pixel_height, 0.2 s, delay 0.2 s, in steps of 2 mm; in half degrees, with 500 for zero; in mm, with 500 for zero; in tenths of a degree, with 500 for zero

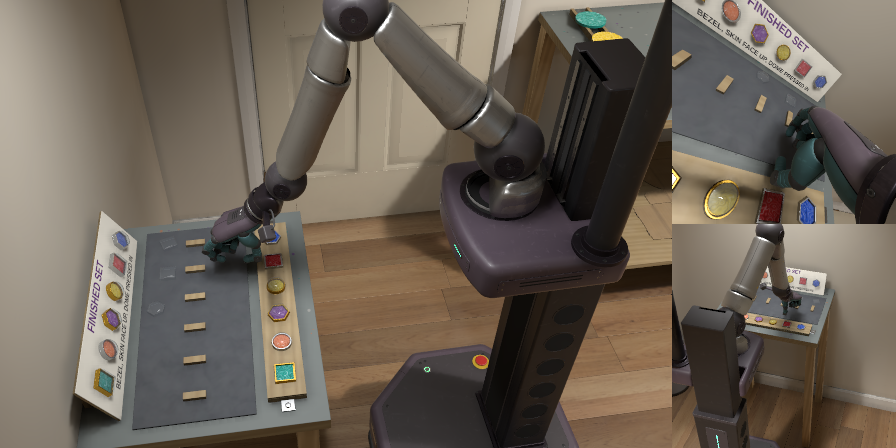R -211 1038 952, 0 100 0, -100 0 3, 21, tips 16 22 107, 17 72 108, 7 44 74, -10 40 66, -21 39 59. Base. Camera 1917, -1 70 71, 100 1 0

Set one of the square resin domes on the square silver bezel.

R187240440500460500499t500500500i500500500m500500500r500500499l500500499 B500500500
